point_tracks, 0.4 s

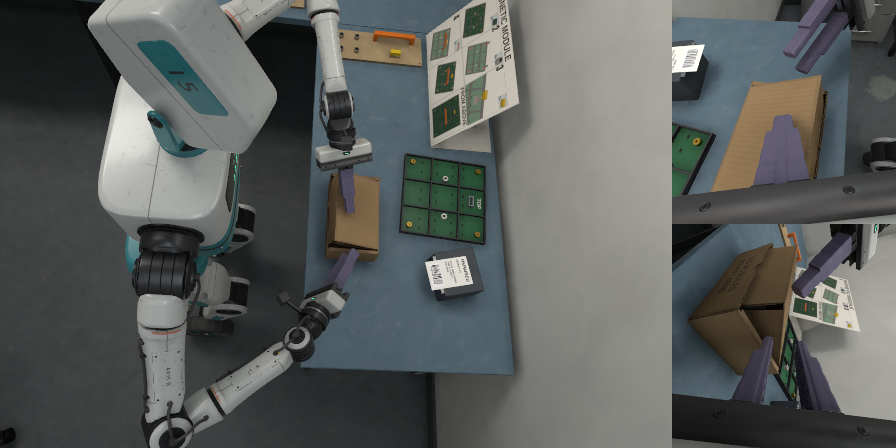R 32 82 1190, 43 -69 58, 54 -31 -78, 28. L 34 -42 1217, 11 88 46, -95 23 -20, 0. Base. Camera 1259, 12 -33 -94
0: (326.6, 293.5, 1.120)
1: (342.6, 258.4, 1.209)
2: (353.5, 253.4, 1.171)
10: (343.6, 161.8, 1.162)
11: (344.8, 207.2, 1.215)
12: (352.3, 205.5, 1.219)
base: (0.000, 0.000, 0.000)

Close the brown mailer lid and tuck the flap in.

0: (363.5, 304.7, 1.126)
1: (370.5, 267.6, 1.221)
2: (387.9, 260.3, 1.167)
10: (335.6, 168.6, 1.193)
11: (336.9, 212.6, 1.246)
12: (344.3, 210.9, 1.250)
